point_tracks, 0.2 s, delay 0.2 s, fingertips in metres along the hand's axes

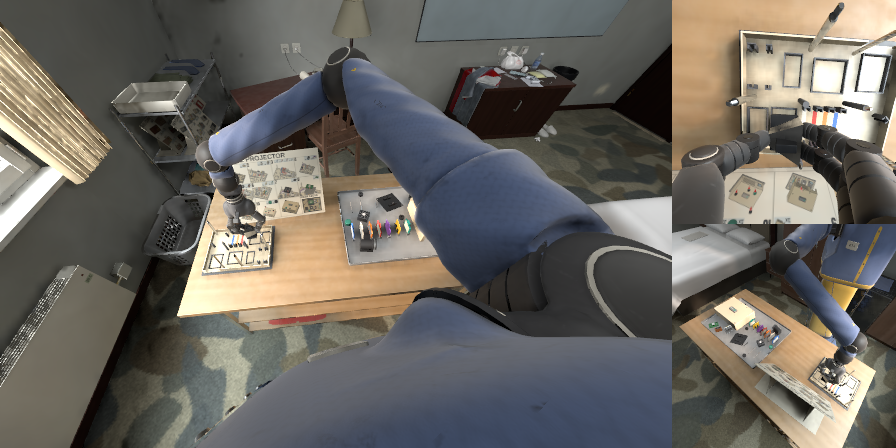R -359 18 935, -1 60 80, -99 8 -7, 35, tips 0 -29 176, 15 28 178, -15 28 178. Base. Head -26 53. Camera 1644, 0 -60 -80
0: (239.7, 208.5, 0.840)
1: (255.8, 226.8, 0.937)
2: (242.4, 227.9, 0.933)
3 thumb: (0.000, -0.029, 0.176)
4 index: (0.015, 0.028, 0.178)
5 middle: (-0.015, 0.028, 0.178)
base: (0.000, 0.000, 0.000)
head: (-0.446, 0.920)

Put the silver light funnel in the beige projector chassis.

0: (243.0, 213.0, 0.860)
1: (256.4, 230.6, 0.957)
2: (246.8, 231.3, 0.954)
3 thumb: (0.000, -0.015, 0.171)
4 index: (0.015, 0.017, 0.174)
5 middle: (-0.015, 0.017, 0.175)
